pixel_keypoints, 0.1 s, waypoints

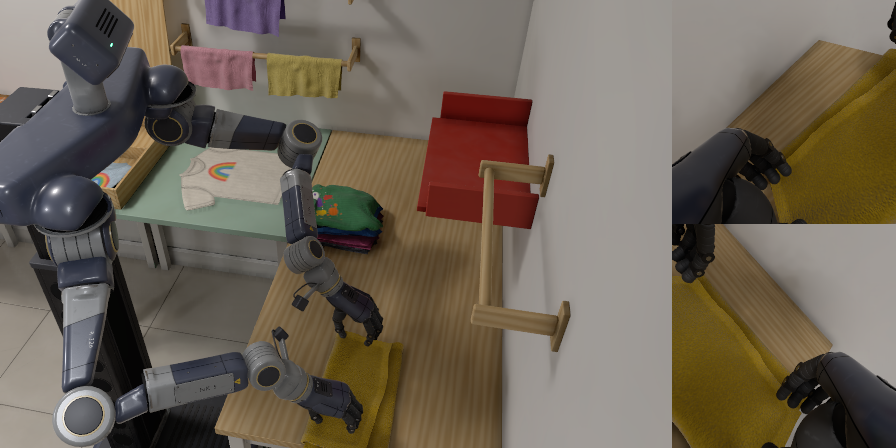R -6 390 1265, 6 76 64, 99 -11 3, 43, tips 15 18 124, 21 76 125, 4 76 125, -13 77 122, -27 79 109. L 45 256 1423, 5 78 63, -94 -17 29, 44, tips 15 -17 124, 21 -76 125, 4 -76 125, -13 -77 121, -28 -79 109. Base. Camera 1982, 0 -77 -64

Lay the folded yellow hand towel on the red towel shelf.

R481733506468789505502783506t500500500i500500500m500500500r500500500l500500500 L508613505497662505521672506t500500500i500500500m500500500r500500500l500500500 B501500500
